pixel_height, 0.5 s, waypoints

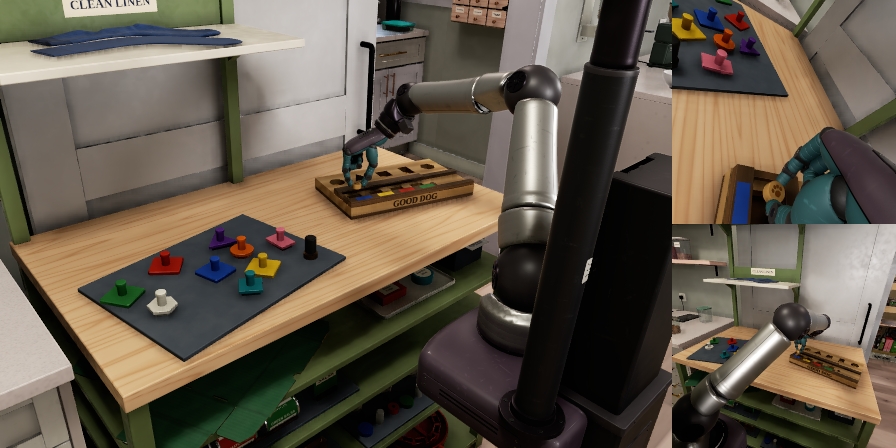R 62 542 1304, -5 100 -1, -100 -5 -7, 7, tips 16 31 124, 16 62 125, 7 45 63, -10 42 56, -22 42 51. Base. Camera 625, 1 45 89, 100 -2 0

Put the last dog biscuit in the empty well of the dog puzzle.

R358182073500500500493t501513496i502486495m500500500r500500500l501499501
